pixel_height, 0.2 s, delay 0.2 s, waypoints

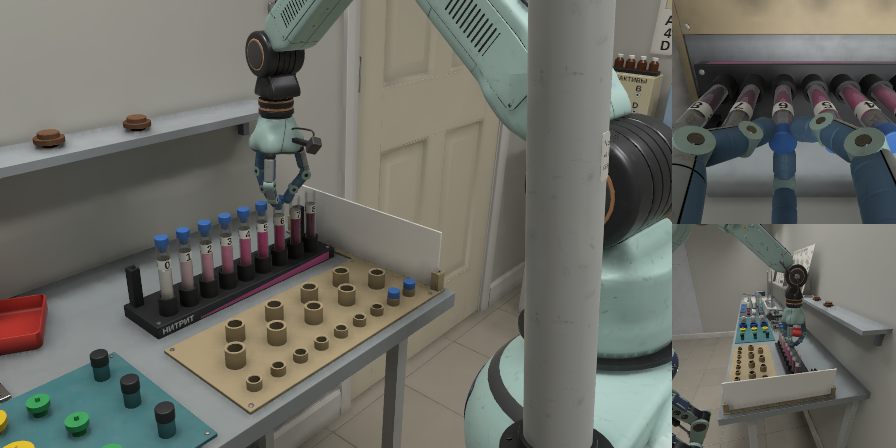R -99 399 1034, -1 100 0, -96 0 -30, 14, tips 0 -15 145, 12 6 145, -13 8 145. Base. Camera 546, 0 40 92, 100 -1 0

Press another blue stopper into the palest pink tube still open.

R277193154500500500501t500522487i470484477m529483478 B500500500
